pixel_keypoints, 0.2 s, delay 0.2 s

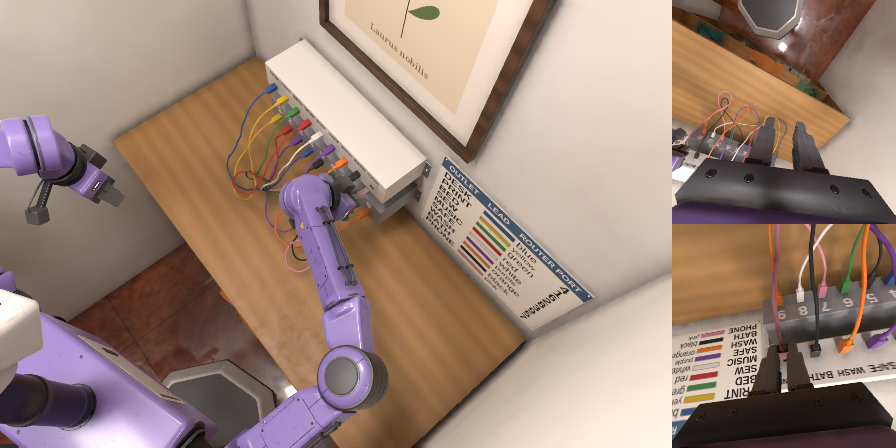R 43 -61 1089, 49 -6 87, -63 -71 31, 14. L -415 -56 892, 8 27 96, -84 -50 21, 27. Base. Camera 1220, 1 -40 -91

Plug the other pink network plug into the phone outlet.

R492459502522463504516453500 L234416500 B500500500
